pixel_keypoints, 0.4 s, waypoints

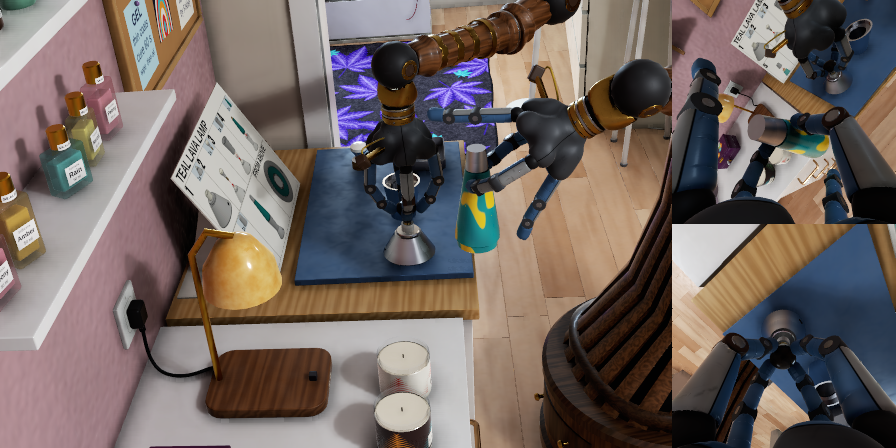R 130 -37 1693, 10 85 52, -9 -52 85, 32, tips 0 -25 180, 23 3 178, -4 26 178, -28 -3 180. L 230 -79 1427, -72 40 57, 33 -53 79, 37, tips 0 26 178, 124 0 174, 0 -30 178, -124 0 174. Base. Camera 993, -10 -84 -53

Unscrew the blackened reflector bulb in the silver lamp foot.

R564391502576478509560471495t500517491i479496489m503478489r526502487 L705373499644415495639434503t500477487i505500496m502534479r495500496 B500500500
